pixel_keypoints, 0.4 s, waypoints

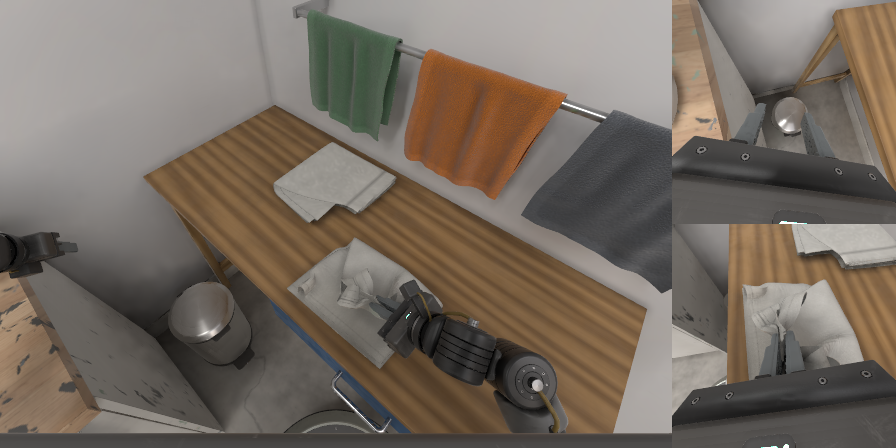R 87 165 630, -48 -9 87, 68 -67 30, 7. L -606 61 662, -21 8 98, 93 -29 22, 50. Base. Head 0 52. Camera 1518, 0 -61 -79

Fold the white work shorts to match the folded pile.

R568687508526651510532640505 L175541500 B500500500
